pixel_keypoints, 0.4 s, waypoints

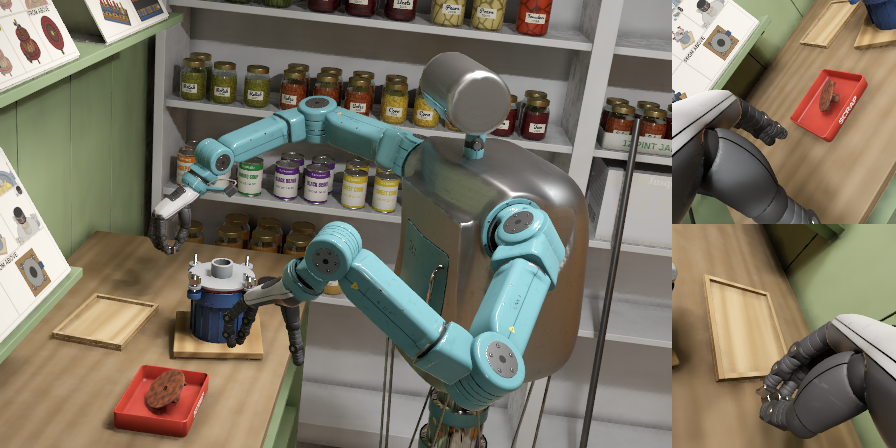R -367 50 1988, -10 93 35, -82 12 -56, 9, tips 15 33 124, 24 56 125, 7 58 125. L -108 190 1390, -9 93 35, 89 24 -39, 95, tips 15 9 124, 21 -98 126, 4 -103 126. Base. Camera 1760, 9 -93 -35

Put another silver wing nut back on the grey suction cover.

R351431459353510459344513461t502508498i498494498m500496498 L435577500463699499398666501t500500500i500496498m499500500 B500500500
